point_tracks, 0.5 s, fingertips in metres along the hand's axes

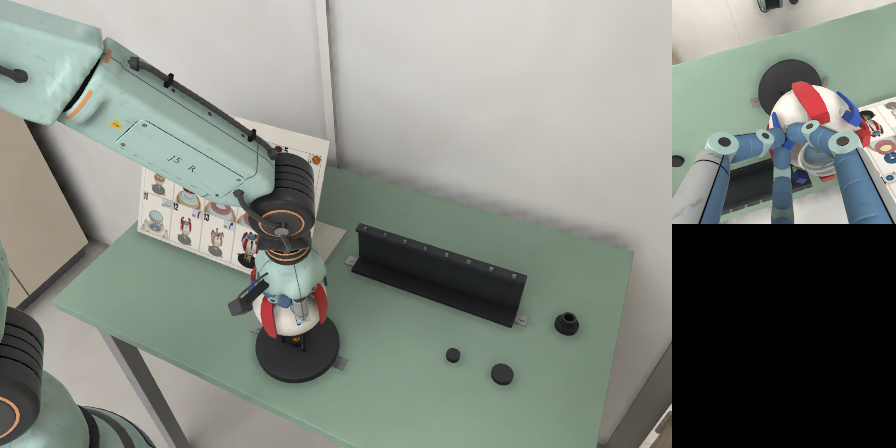R -61 114 823, -1 58 82, -32 -78 54, 6, tips 0 -8 143, 12 5 145, -13 5 146. Base. Camera 1646, -6 -72 -70
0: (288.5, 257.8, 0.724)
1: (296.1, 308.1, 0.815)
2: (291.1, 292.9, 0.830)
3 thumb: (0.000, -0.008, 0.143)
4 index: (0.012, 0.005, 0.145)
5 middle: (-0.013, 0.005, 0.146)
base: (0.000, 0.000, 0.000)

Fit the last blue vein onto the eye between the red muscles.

0: (288.5, 257.7, 0.724)
1: (296.8, 310.2, 0.813)
2: (290.5, 290.8, 0.832)
3 thumb: (0.000, -0.012, 0.143)
4 index: (0.015, 0.007, 0.146)
5 middle: (-0.016, 0.007, 0.146)
